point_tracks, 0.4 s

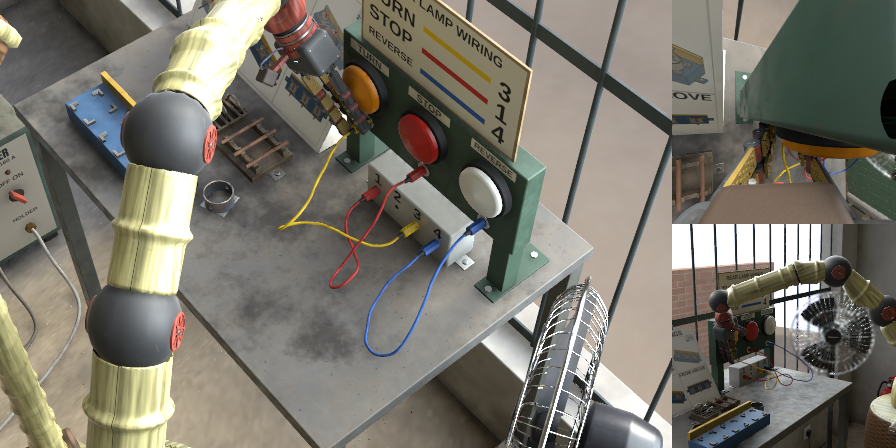R 28 -169 1817, 48 67 57, 58 24 -78, 28. Camera 2345, 0 -61 -80
0: (315.8, 63.5, 1.749)
1: (343.5, 116.5, 1.836)
2: (361.1, 121.5, 1.798)

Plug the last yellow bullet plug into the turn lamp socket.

0: (314.2, 62.8, 1.747)
1: (342.0, 115.7, 1.834)
2: (359.8, 120.7, 1.796)
